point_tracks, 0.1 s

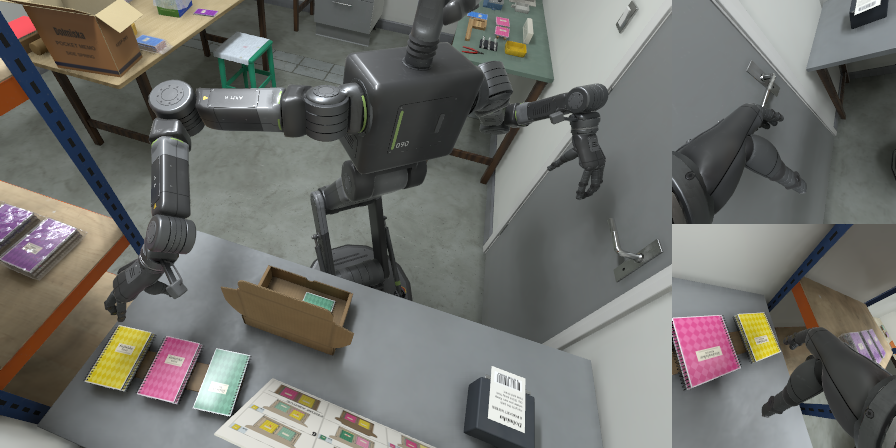R -416 177 761, -10 57 81, -89 32 -34, 96, tips 15 -12 123, 24 106 124, 6 105 125, -10 40 66, -21 39 60. L 658 -123 980, -8 61 79, -37 -75 55, 96, tips 15 12 123, 21 -106 124, 4 -106 125, -13 -107 122, -28 -104 102. Base. Camera 1689, 8 -61 -79
0: (126.6, 278.9, 0.664)
1: (175.0, 292.6, 0.781)
2: (119.0, 313.4, 0.742)
3: (0.015, -0.012, 0.123)
4: (0.024, 0.106, 0.124)
5: (0.006, 0.105, 0.125)
6: (-0.010, 0.040, 0.066)
7: (-0.021, 0.039, 0.060)
10: (593.1, 146.9, 0.886)
11: (550.6, 166.6, 1.012)
12: (580.5, 194.3, 0.948)
13: (0.015, 0.012, 0.123)
14: (0.021, -0.106, 0.124)
15: (0.004, -0.106, 0.125)
16: (-0.013, -0.107, 0.122)
17: (-0.028, -0.104, 0.102)
base: (0.000, 0.000, 0.000)

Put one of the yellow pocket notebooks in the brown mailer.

0: (100.3, 305.5, 0.642)
1: (154.8, 323.8, 0.749)
2: (96.9, 329.2, 0.731)
3: (0.015, -0.011, 0.124)
4: (0.024, 0.105, 0.125)
7: (-0.021, 0.039, 0.059)
10: (593.2, 146.8, 0.886)
11: (550.6, 166.5, 1.012)
12: (580.5, 194.2, 0.948)
